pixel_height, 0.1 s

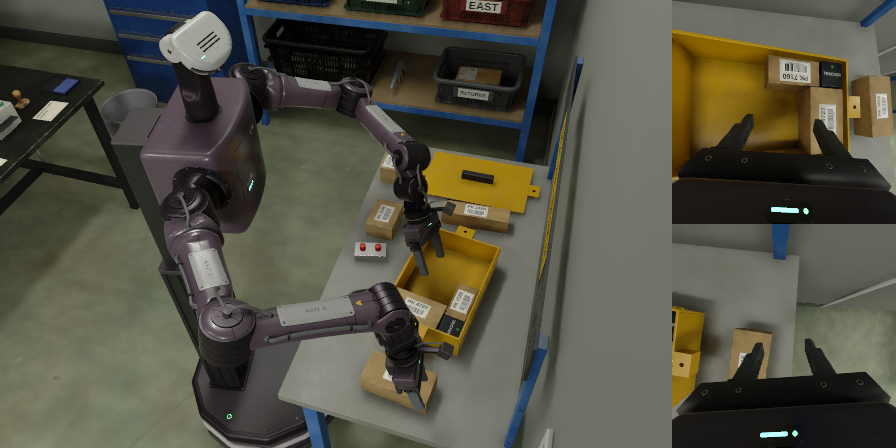R 96 1153 583, 26 96 -13, -19 -8 -98, 58. L 162 1180 953, 24 87 -43, -53 -26 -81, 85. Base. Camera 1305, -5 73 68, 100 7 0

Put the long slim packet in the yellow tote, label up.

R419390152500500500500 L441246124507494501498 B500500500
